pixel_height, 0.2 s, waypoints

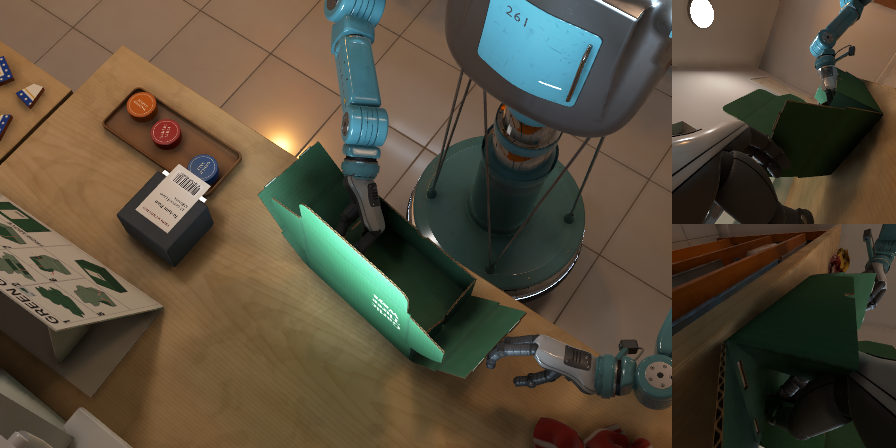R -26 1358 578, -61 64 -46, 63 5 -77, 0, tips 17 41 124, 20 54 125, 5 52 125. L 241 1298 343, -68 73 -6, 68 61 -40, 50, tips 15 -14 124, 21 -79 125, 4 -79 125. Base. Camera 1382, -2 91 42, 100 2 0

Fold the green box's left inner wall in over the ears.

R338248017500501502500t500526488i499481490m500493496 L492351110500508496501t500500500i500500500m500500500 B500500500
